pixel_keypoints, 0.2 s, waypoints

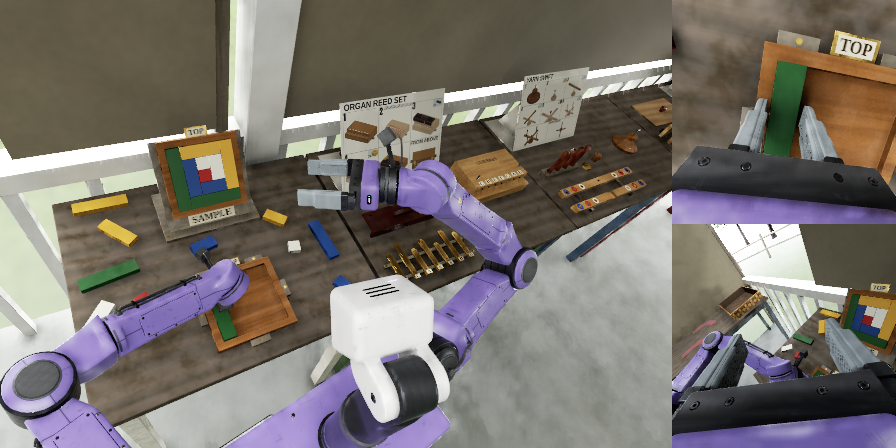R -46 -76 724, -99 -6 9, 11 -60 79, 94. L -300 183 1016, -36 31 88, 86 -26 44, 40. Base. Camera 1003, 22 -58 -78

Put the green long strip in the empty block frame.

R540440500 L383592488391598490367608490 B500500500
